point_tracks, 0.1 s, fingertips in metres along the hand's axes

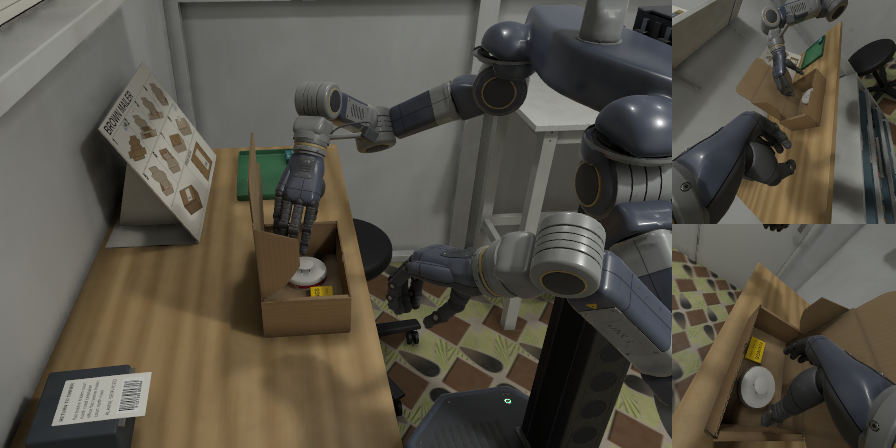R -54 13 1055, -9 84 54, -17 52 -84, 96, tips 15 -9 124, 21 102 125, 4 102 125, -13 103 122, -28 102 104. L 115 115 770, -30 76 58, 61 62 -50, 17, tips 15 -31 124, 21 -63 125, 4 -64 125, -13 -64 122, -28 -66 109. Base. Camera 678, 0 -85 -53
0: (309.7, 171.7, 0.991)
1: (311.9, 213.8, 1.104)
2: (298.5, 247.6, 1.007)
3 thumb: (0.015, -0.009, 0.124)
4 index: (0.021, 0.102, 0.125)
5 middle: (0.004, 0.102, 0.125)
6 ring: (-0.013, 0.103, 0.122)
7 little: (-0.028, 0.102, 0.104)
10: (459.0, 243.0, 0.700)
11: (430.7, 319.5, 0.761)
12: (411.6, 300.1, 0.779)
13 thumb: (0.015, -0.031, 0.124)
14 index: (0.021, -0.063, 0.125)
15 middle: (0.004, -0.064, 0.125)
16 ring: (-0.013, -0.064, 0.122)
17 little: (-0.028, -0.066, 0.109)
base: (0.000, 0.000, 0.000)

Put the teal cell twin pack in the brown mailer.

0: (309.5, 165.8, 1.010)
1: (308.6, 210.3, 1.115)
2: (299.7, 237.6, 1.032)
3 thumb: (0.015, 0.003, 0.124)
4 index: (0.021, 0.089, 0.125)
5 middle: (0.004, 0.090, 0.125)
6 ring: (-0.013, 0.091, 0.122)
7 little: (-0.028, 0.093, 0.108)
10: (459.1, 243.3, 0.700)
11: (430.9, 319.9, 0.760)
12: (411.6, 300.3, 0.779)
13 thumb: (0.015, -0.030, 0.124)
15 middle: (0.004, -0.063, 0.125)
